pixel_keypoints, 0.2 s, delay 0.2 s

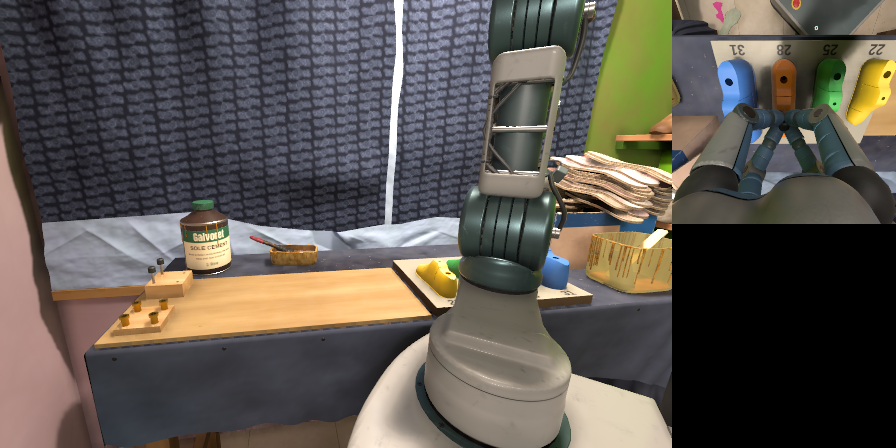R 392 12 691, -1 96 27, -81 -17 56, 7, tips 0 -13 156, 13 0 157, 0 13 157, -13 0 157. Base. Camera 324, 1 -97 -25

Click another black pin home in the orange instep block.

R680434503677514506666512500t500518489i469500478m500469478r531500477 B500500500
